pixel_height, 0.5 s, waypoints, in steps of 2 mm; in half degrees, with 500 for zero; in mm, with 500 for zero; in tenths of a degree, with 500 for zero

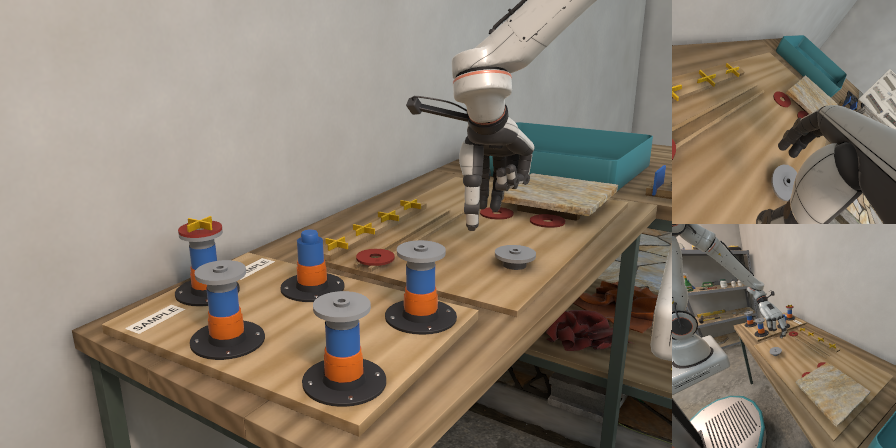R 250 401 1166, -2 100 0, 45 1 90, 95, tips 21 8 177, 34 125 178, 9 125 178, -14 57 94, -30 55 85. Base. Camera 1355, -1 34 94, 100 4 0

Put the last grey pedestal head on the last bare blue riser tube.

R516228453499529498501t500500500i500500500m500500500r500500500l500500499 B500500500
